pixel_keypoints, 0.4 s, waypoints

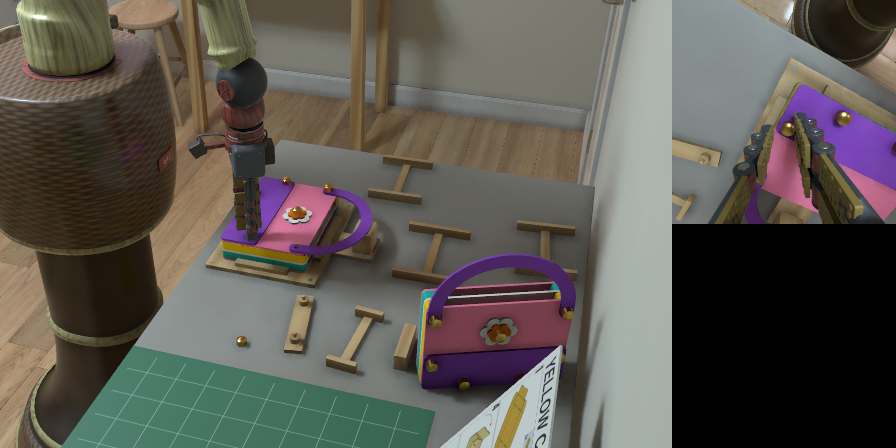R -152 1 1538, -1 82 57, -23 -56 80, 25. Base. Camera 973, 0 -82 -57

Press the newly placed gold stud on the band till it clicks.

R411417493417514494413493494 B500500500
